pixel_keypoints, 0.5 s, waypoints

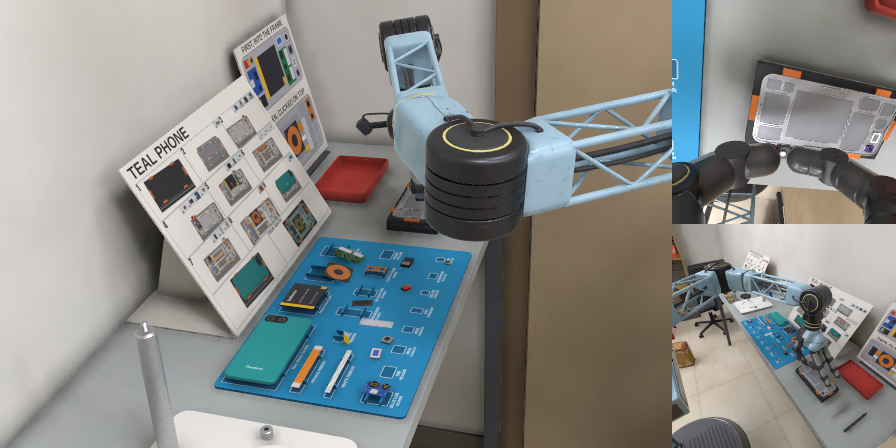R 159 -61 1593, 16 82 55, 14 -57 81, 5, tips 0 -15 158, 30 121 160, 0 13 160, -30 119 162. Camera 759, -7 -88 -46

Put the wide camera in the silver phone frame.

R581340568590427567592419563t500501499i500502499m500499499r500502498
